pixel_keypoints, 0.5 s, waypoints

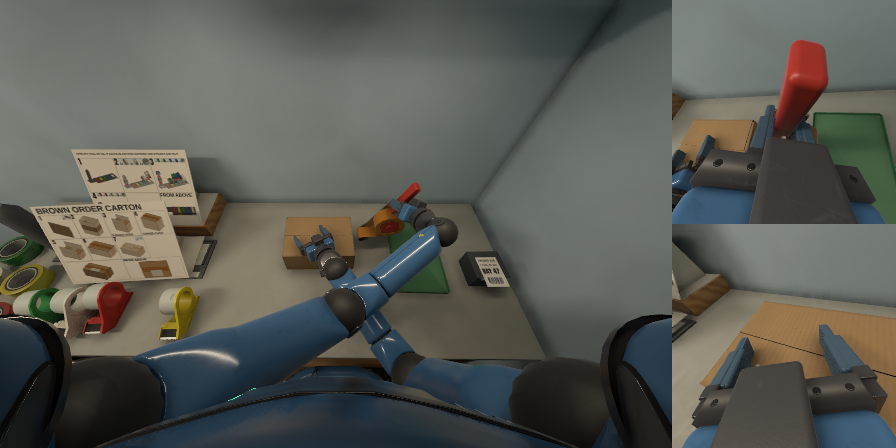R -101 40 848, -46 -44 77, 87 -39 30, 94. L 211 -67 765, -26 -39 88, 90 22 36, 26. Base. Head 0 52. Camera 814, 0 -62 -79

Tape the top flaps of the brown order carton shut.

R485542508460527510486509509 L579493512562474505557472517 B500500500
